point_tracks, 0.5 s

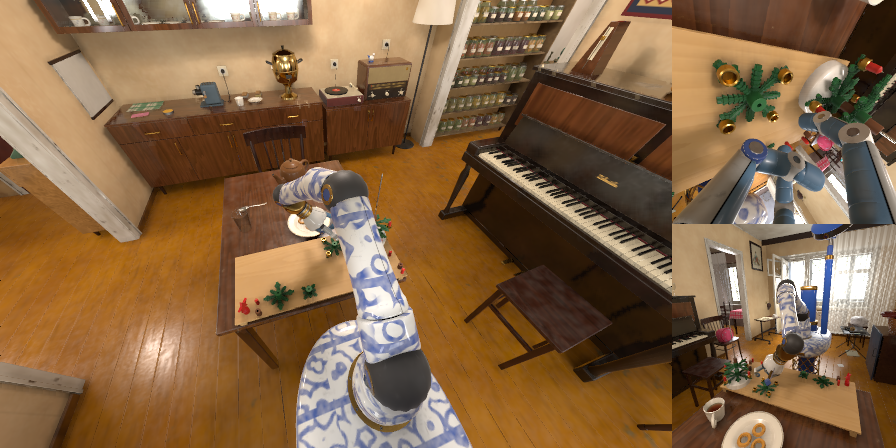R -6 38 869, 64 52 56, 77 -44 -47, 38, tips 0 28 102, 23 13 147, -23 14 147. Base. Head -18 47. Camera 778, 0 -68 -73
0: (311.7, 216.1, 0.801)
1: (327.7, 236.0, 0.882)
2: (339.2, 229.7, 0.855)
3: (0.000, 0.028, 0.102)
4: (0.023, 0.013, 0.147)
5: (-0.023, 0.014, 0.147)
base: (0.000, 0.000, 0.000)
head: (-0.313, 0.820)

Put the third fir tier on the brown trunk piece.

0: (309.0, 220.4, 0.820)
1: (325.0, 240.1, 0.899)
2: (336.1, 234.5, 0.870)
5: (-0.023, 0.014, 0.146)
